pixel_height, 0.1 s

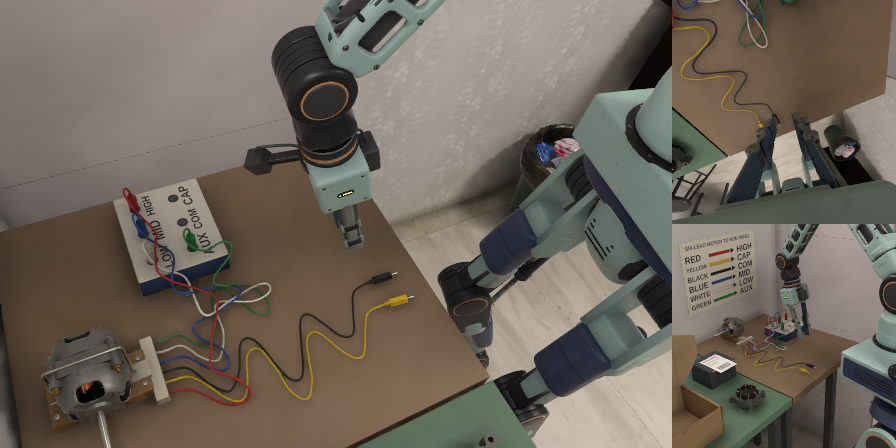R 72 581 441, 22 97 13, -31 -6 95, 30. Base. Camera 705, 8 79 61, 100 -10 0

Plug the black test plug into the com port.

R360234113505497482500
